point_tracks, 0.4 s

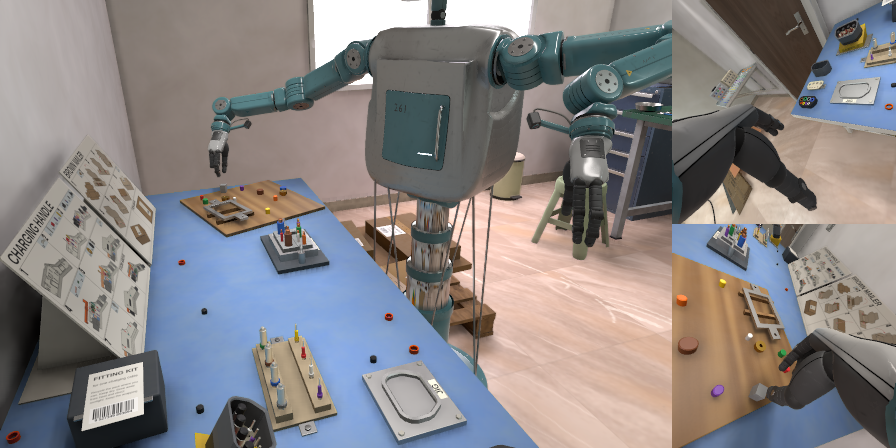R -400 -184 1631, 2 92 39, -23 38 -90, 17, tips 15 25 124, 16 69 126, 6 44 74. L 390 -3 767, 2 92 39, 24 -38 89, 96, tips 15 12 123, 21 -106 124, 4 -106 125. Base. Camera 554, -2 -92 -39
0: (216.2, 136.0, 1.585)
1: (222.6, 168.8, 1.648)
2: (217.9, 171.8, 1.615)
3: (0.015, 0.025, 0.124)
4: (0.016, 0.069, 0.126)
5: (0.006, 0.044, 0.074)
10: (587.4, 149.3, 0.720)
11: (565.9, 208.6, 0.819)
12: (581.3, 235.7, 0.716)
13: (0.015, 0.012, 0.123)
14: (0.021, -0.106, 0.124)
15: (0.004, -0.106, 0.125)
base: (0.000, 0.000, 0.000)

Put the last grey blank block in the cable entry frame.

0: (215.7, 141.3, 1.600)
1: (222.3, 173.5, 1.663)
2: (217.5, 176.6, 1.630)
4: (0.015, 0.070, 0.125)
10: (587.3, 149.4, 0.720)
11: (565.8, 208.7, 0.819)
12: (581.2, 235.8, 0.715)
